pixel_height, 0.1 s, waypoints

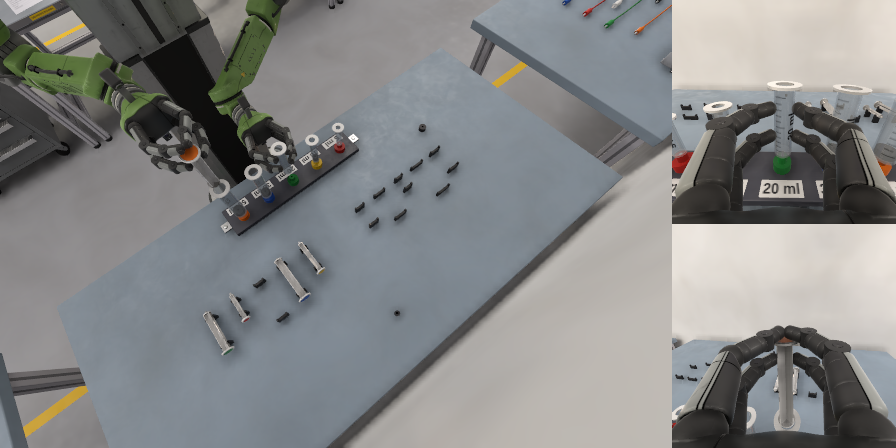R -271 393 292, 74 -1 -67, -67 0 -74, 0, tips 18 -6 146, 18 7 146, -18 16 147, -18 -14 147. L -166 578 397, 62 0 -79, -79 1 -62, 16, tips 18 16 145, 18 -16 145, -18 -16 145, -18 16 145. Base. Camera 675, -7 93 37, 100 7 0

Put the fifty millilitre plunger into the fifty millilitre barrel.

R187150282500500500501t500502499i500496498m500494497r500507498 L282159096500500500486t500484493i500526487m500524489r500475488 B500500500
